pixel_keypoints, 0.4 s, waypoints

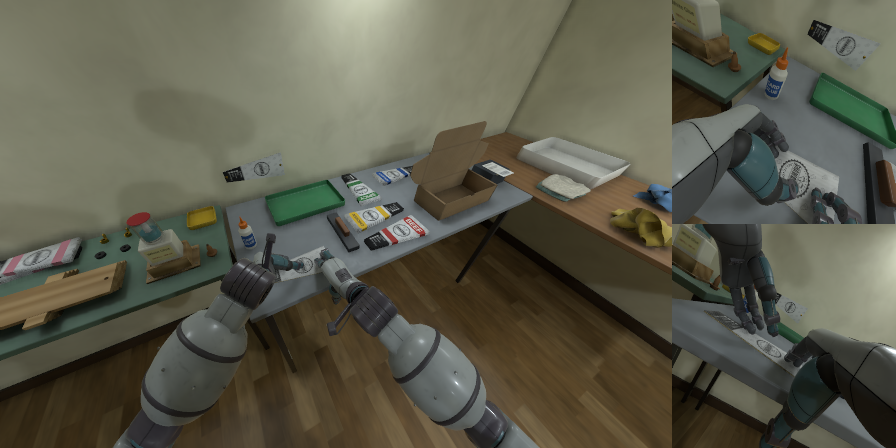R -27 181 735, -22 35 91, -40 -88 25, 119, tips 22 -14 152, 30 128 154, 6 130 155. L -145 125 714, 57 14 81, 81 7 -58, 49, tips 21 -23 153, 30 -92 155, 6 -91 154. Camera 623, 0 -72 -69

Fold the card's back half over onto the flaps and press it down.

R499576518498612517484558514t500500501i500502499m500499500 L423560515463563507447557515t500500500i500500500m495482503
